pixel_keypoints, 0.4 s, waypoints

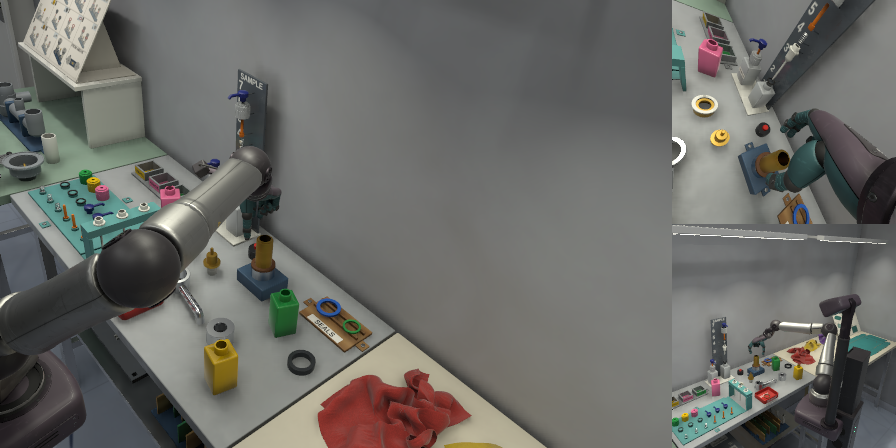R -186 -2 1182, -13 81 57, 11 -56 82, 69, tips 15 5 124, 24 89 126, 6 89 125, -10 40 66, -21 39 60. Base. Camera 857, 13 -82 -55

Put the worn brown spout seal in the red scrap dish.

R432434513421519510437487513t500500500i500500500m500500500r500500500l500500500
